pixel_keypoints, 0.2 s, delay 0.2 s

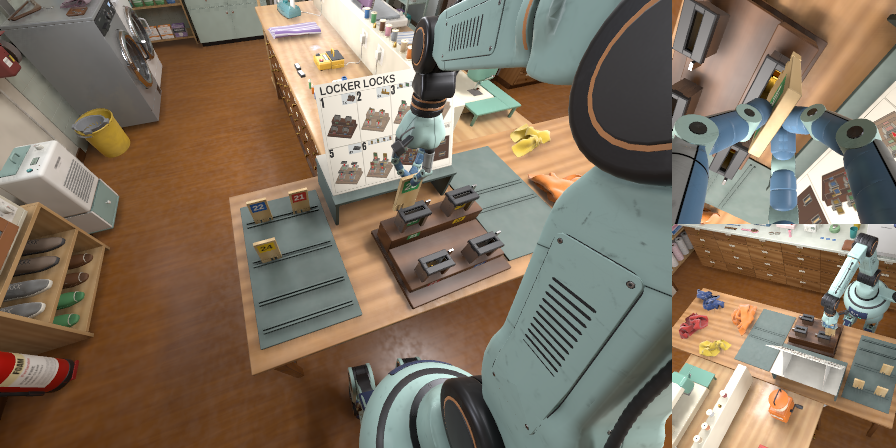R 173 -115 579, 4 64 76, -35 -71 61, 5, tips 0 -18 149, 6 3 145, -6 3 145. Base. Camera 715, 0 -56 -83

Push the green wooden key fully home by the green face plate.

R602357530590431528586425520t500510496i496493497m506494496 B500500500
